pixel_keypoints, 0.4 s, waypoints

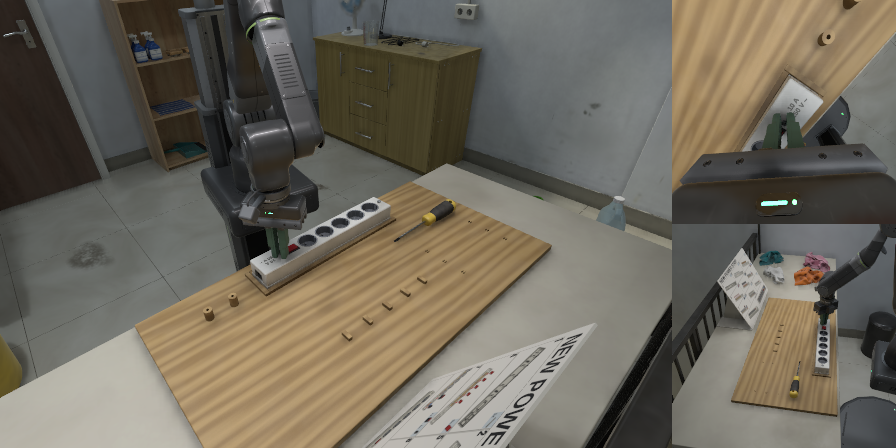R -111 53 769, 3 81 58, -98 -8 17, 7. Base. Camera 556, -3 -82 -58

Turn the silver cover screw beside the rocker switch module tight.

R435461503446541499439536506 B500500500
